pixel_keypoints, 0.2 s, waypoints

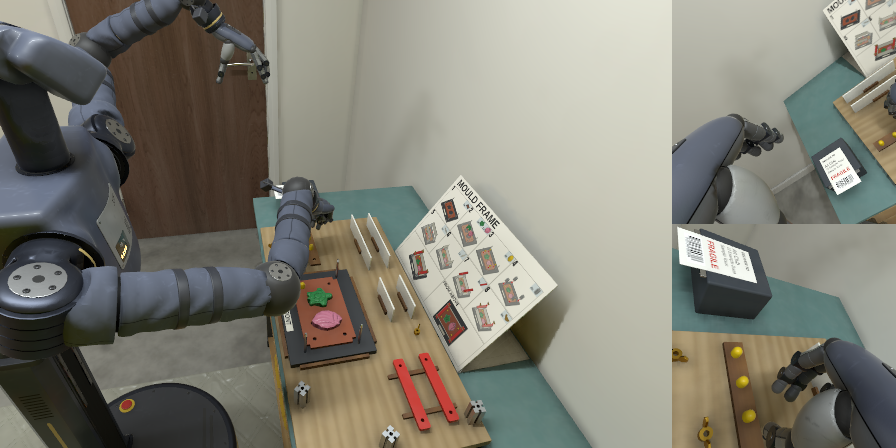R -68 14 1180, -6 77 64, 44 -55 71, 27, tips 15 26 124, 24 68 125, 6 68 125, -10 40 66, -21 40 59. L -244 -379 1101, -7 78 62, -97 10 -23, 96, tips 15 12 123, 21 -106 124, 4 -106 125, -13 -107 122, -28 -104 102. Base. Camera 847, 7 -78 -62

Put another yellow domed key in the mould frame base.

R476464517471521517479507516t500499500i500500500m500500500r500500499l500500500 L403210499 B500500500
